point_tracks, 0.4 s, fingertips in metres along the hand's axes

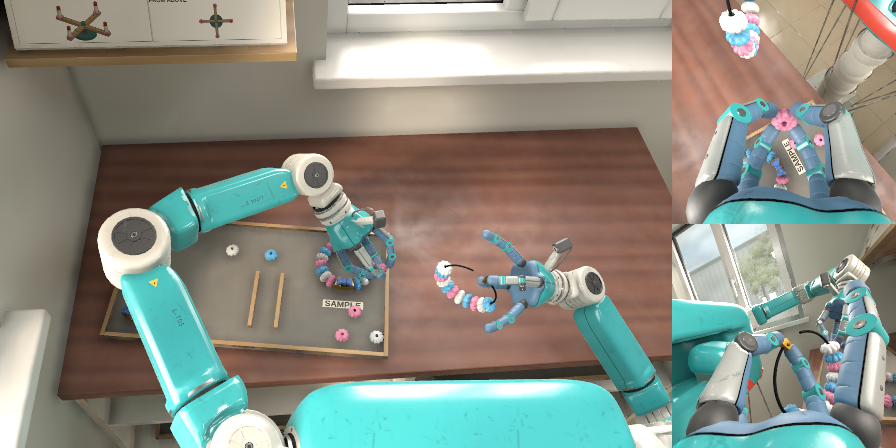R 250 93 991, -87 -11 -48, -49 15 86, 6, tips 0 -10 123, 76 0 122, 0 10 123, -76 0 122. L 75 76 1056, 57 73 38, 5 43 -90, 21, tips 0 18 123, 17 0 123, 0 -16 122, -17 0 123. Base. Camera 1080, 4 -57 -82
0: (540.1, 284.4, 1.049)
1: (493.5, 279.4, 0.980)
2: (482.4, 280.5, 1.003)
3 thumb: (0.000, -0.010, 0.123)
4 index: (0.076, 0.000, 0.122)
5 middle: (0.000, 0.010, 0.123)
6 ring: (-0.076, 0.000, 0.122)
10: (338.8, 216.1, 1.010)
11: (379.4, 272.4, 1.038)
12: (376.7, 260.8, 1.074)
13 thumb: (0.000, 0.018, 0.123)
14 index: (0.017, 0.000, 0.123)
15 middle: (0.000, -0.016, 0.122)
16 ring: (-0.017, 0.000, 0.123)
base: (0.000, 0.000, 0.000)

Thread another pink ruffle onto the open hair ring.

0: (540.1, 284.3, 1.049)
1: (492.3, 279.5, 0.983)
2: (483.7, 280.4, 1.000)
3 thumb: (0.000, -0.002, 0.119)
4 index: (0.075, 0.000, 0.122)
5 middle: (0.000, 0.001, 0.119)
6 ring: (-0.075, 0.000, 0.122)
10: (376.4, 201.9, 0.994)
11: (435.3, 247.8, 0.976)
12: (436.0, 244.0, 1.000)
13 thumb: (0.000, 0.014, 0.121)
14 index: (0.010, 0.000, 0.120)
15 middle: (0.000, -0.010, 0.119)
16 ring: (-0.010, 0.000, 0.120)
